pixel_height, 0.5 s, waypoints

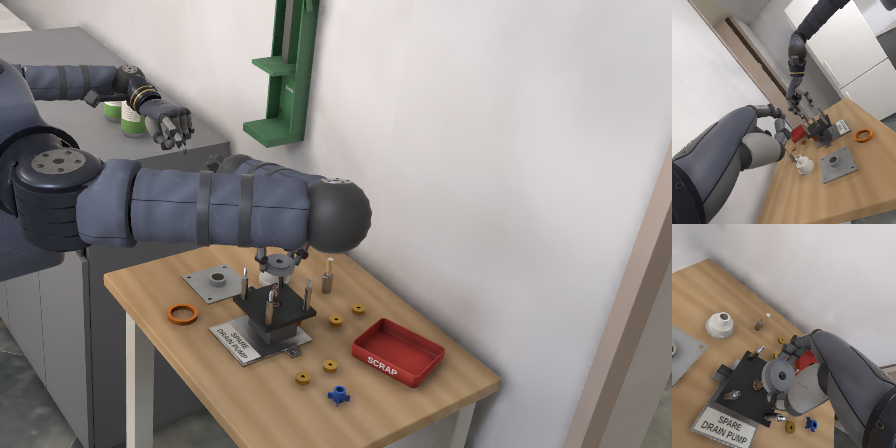R -3 800 1241, 0 100 0, 79 0 61, 47, tips 15 17 124, 24 78 125, 6 80 125, -10 43 56, -22 42 51. L -231 758 1515, 43 77 -47, -52 64 57, 0, tips 32 -78 95, 29 -109 121, 6 -40 64, -10 -38 59, -22 -37 55. Camera 958, 6 50 86, 99 -12 0

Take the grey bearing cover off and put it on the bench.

R286281164499537500485t500513498i499493499m500493499r500501500l500500500 L175157200499500500500t500499499i500499501m500501500r500500500l500500500
